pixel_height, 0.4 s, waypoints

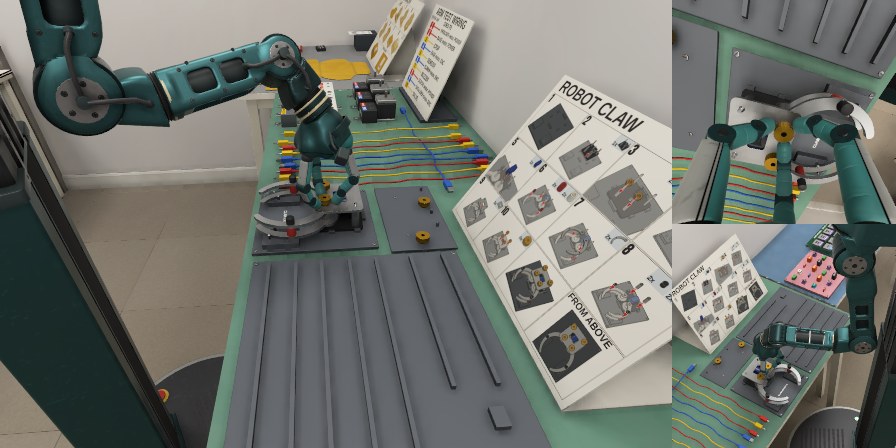R -29 380 615, -2 100 -1, -98 -2 17, 26, tips 0 -21 152, 19 11 152, -18 10 151. Base. Camera 446, -1 58 81, 100 2 0

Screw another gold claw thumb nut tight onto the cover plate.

R323194067501444499479t500512496i486492494m513493494 B500500500
